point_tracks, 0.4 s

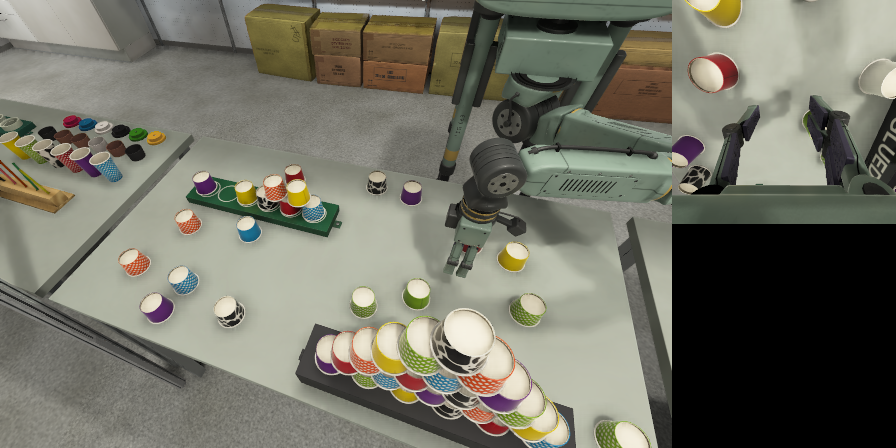R 260 66 685, 6 62 78, -34 75 -57, 62. Base. Camera 1517, -7 -62 -78
0: (472.8, 218.7, 0.590)
1: (459.4, 239.0, 0.708)
2: (454.7, 270.1, 0.661)
base: (0.000, 0.000, 0.000)

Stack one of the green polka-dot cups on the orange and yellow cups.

0: (531.3, 245.4, 0.565)
1: (507.5, 261.9, 0.683)
2: (506.2, 296.0, 0.636)
